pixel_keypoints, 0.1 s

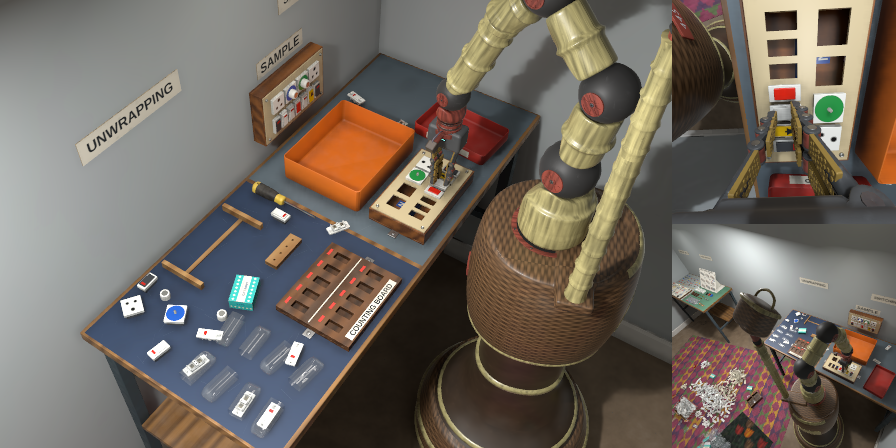R 282 -126 1969, 1 67 75, -83 -42 38, 20. Base. Camera 1474, 0 -66 -75

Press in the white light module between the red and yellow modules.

R608380502609433503599427501 B500500500
